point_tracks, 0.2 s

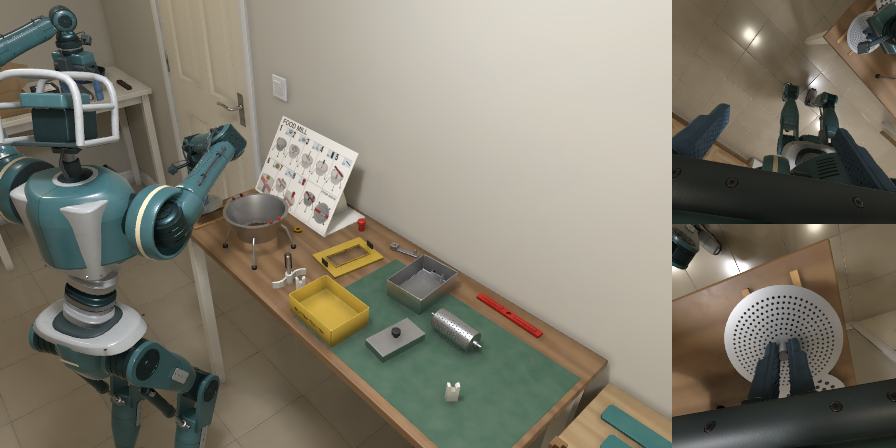R -455 -84 1831, 0 83 56, -56 -46 69, 11. L -737 -379 1547, 0 83 55, 93 20 -30, 110. Base. Camera 1020, 0 -83 -55
0: (198.0, 167.8, 1.764)
1: (204.9, 200.6, 1.821)
2: (201.5, 196.7, 1.842)
10: (70.9, 51.1, 1.480)
11: (100.1, 95.6, 1.527)
12: (64.8, 90.1, 1.566)
base: (0.000, 0.000, 0.000)

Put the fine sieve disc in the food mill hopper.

0: (198.8, 155.7, 1.731)
1: (205.0, 189.0, 1.789)
2: (202.8, 186.6, 1.804)
